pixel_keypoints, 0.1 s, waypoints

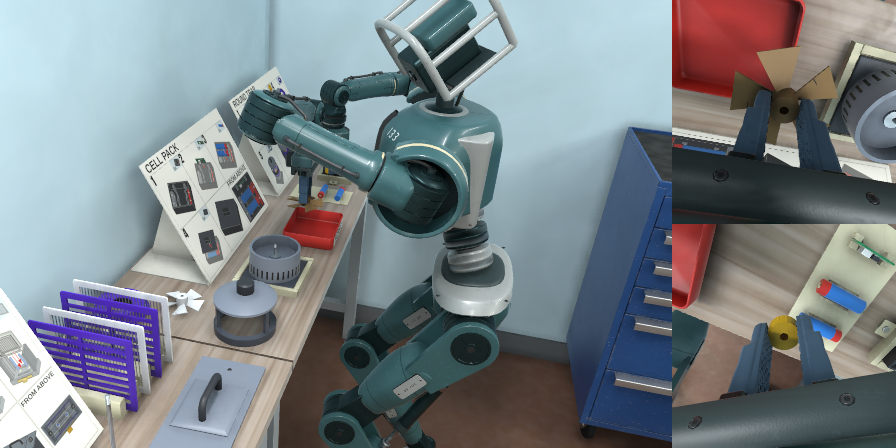R -17 -155 1770, -7 88 46, -46 -44 77, 22. L -75 -68 1555, -6 89 45, -21 43 -88, 23. Base. Camera 807, 7 -88 -47

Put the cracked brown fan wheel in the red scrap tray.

R496353500494417505491412495 L479397544476466550479460536 B500500500
